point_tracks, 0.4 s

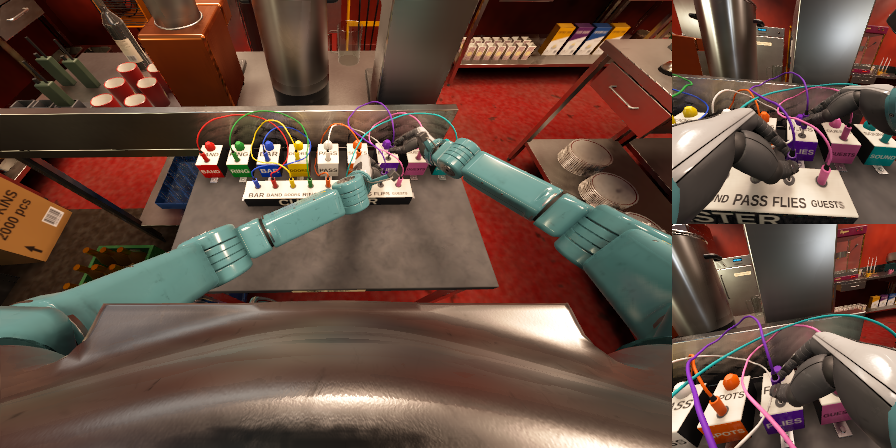R 178 -235 684, -68 3 73, 41 -81 42, 2, tips 15 35 124, 16 60 126, 7 45 66. L 133 -146 656, 66 7 75, 36 85 -39, 2, tips 15 -34 124, 16 -59 126, 7 -45 65. Base. Head 0 62. Camera 610, 0 -47 -88
0: (432.5, 133.4, 0.596)
1: (392.1, 148.5, 0.679)
2: (394.2, 143.7, 0.688)
3: (0.015, 0.035, 0.124)
4: (0.016, 0.060, 0.126)
5: (0.007, 0.045, 0.066)
10: (356.2, 162.2, 0.567)
11: (382.1, 176.2, 0.652)
12: (378.7, 170.4, 0.661)
13: (0.015, -0.034, 0.124)
14: (0.016, -0.059, 0.126)
15: (0.007, -0.045, 0.065)
base: (0.000, 0.000, 0.000)
head: (-0.001, 1.084)

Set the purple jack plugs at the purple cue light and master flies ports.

0: (432.2, 134.3, 0.599)
1: (392.0, 149.0, 0.682)
2: (394.0, 144.6, 0.690)
3: (0.015, 0.041, 0.123)
4: (0.017, 0.054, 0.124)
10: (356.1, 163.2, 0.570)
11: (381.7, 176.8, 0.656)
12: (378.7, 171.5, 0.664)
13: (0.016, -0.042, 0.122)
14: (0.017, -0.050, 0.124)
15: (0.007, -0.045, 0.063)
head: (-0.001, 1.081)
